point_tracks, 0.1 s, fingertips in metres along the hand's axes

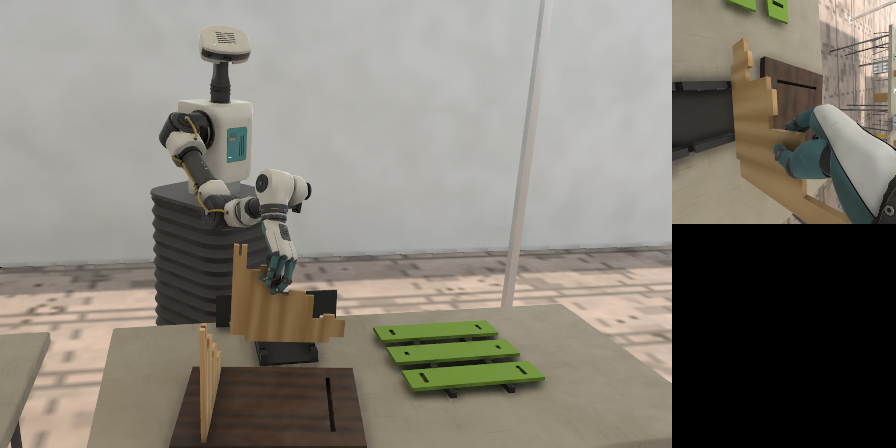R -161 131 1477, -50 85 14, 71 50 -50, 12, tips 21 53 119, 20 75 126, 4 85 126, -12 48 110, -28 84 111. Base. Camera 746, 5 -96 -28
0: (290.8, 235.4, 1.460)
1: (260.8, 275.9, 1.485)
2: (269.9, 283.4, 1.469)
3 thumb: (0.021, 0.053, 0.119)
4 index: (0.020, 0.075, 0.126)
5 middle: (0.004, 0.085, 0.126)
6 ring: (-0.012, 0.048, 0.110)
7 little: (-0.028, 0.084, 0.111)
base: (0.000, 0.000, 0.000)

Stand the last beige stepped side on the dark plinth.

0: (291.1, 223.8, 1.452)
1: (262.7, 266.0, 1.474)
2: (268.4, 270.7, 1.464)
3 thumb: (0.016, 0.086, 0.093)
4 index: (0.021, 0.053, 0.120)
6 ring: (-0.010, 0.036, 0.101)
7 little: (-0.028, 0.087, 0.110)
